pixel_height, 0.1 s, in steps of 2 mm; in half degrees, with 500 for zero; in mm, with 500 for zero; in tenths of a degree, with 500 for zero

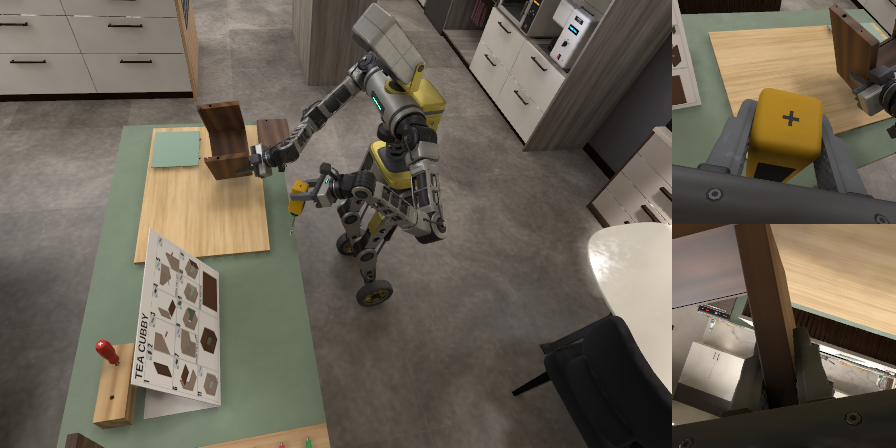R -249 1026 1077, -87 49 4, 24 50 -83, 16. L -23 841 808, -84 47 26, 29 0 96, 42. Base. Camera 2019, 8 77 63, 99 -11 0

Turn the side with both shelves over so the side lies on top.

R238165500518498503485 L297190589500500500490 B500500500
